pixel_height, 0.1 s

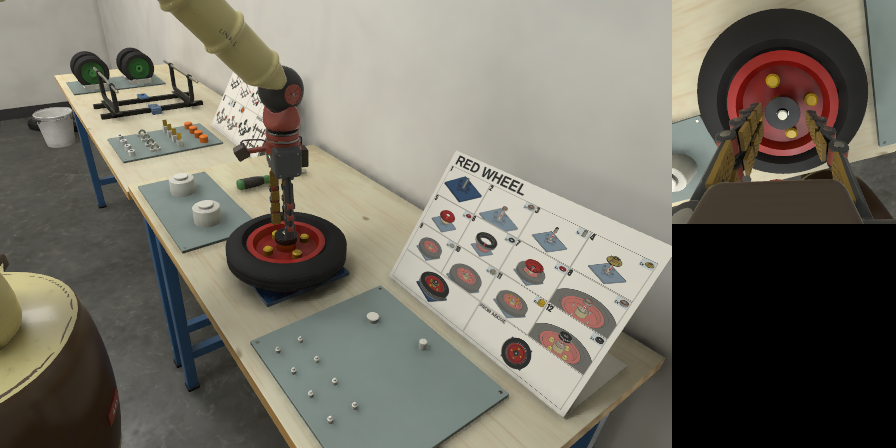R -93 503 838, 0 100 0, 32 0 -95, 56. Base. Camera 612, 1 52 86, 100 -3 0

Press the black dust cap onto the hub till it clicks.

R281205150500500500534 B500500500
